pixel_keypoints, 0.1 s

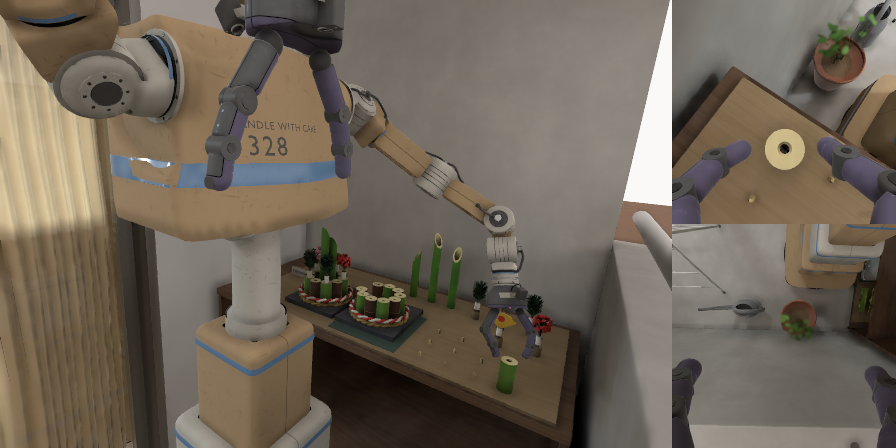R -36 -49 307, -5 97 23, 59 -16 80, 126, tips 0 -74 146, 0 74 147. L 399 291 833, -4 97 -26, -100 -5 -3, 52, tips 0 35 146, 0 -34 147. Base. Camera 560, 5 -97 -23

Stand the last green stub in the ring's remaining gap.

R461178500 L668611501658690502685691501t500498500i500502500 B500500500
